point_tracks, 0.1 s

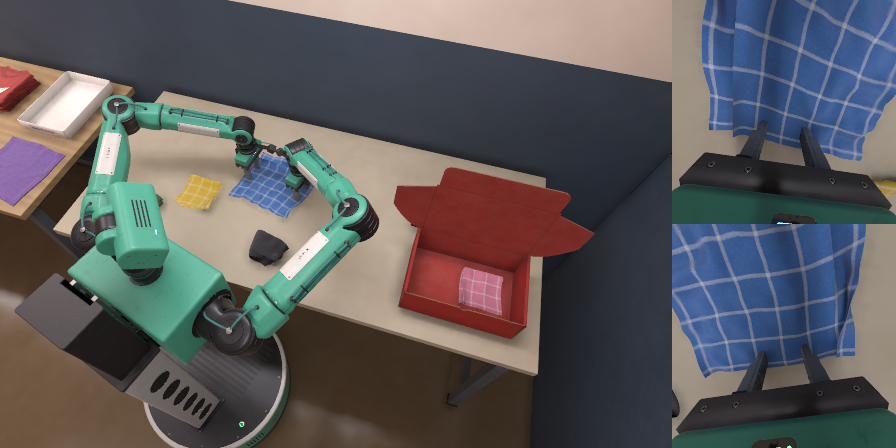R -123 -115 1483, -2 54 84, 51 -72 47, 50. L -306 -195 1533, -1 54 84, -40 77 -50, 48. Base. Camera 2019, 1 -54 -84
0: (298.8, 169.1, 1.382)
1: (295.3, 197.6, 1.467)
2: (306.1, 184.4, 1.499)
10: (246.8, 147.8, 1.432)
11: (247.6, 176.9, 1.516)
12: (256.7, 163.9, 1.550)
base: (0.000, 0.000, 0.000)

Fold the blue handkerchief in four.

0: (299.3, 170.2, 1.388)
1: (295.8, 198.4, 1.473)
2: (306.1, 185.9, 1.505)
10: (247.1, 148.6, 1.436)
11: (247.8, 177.5, 1.520)
12: (256.9, 164.6, 1.554)
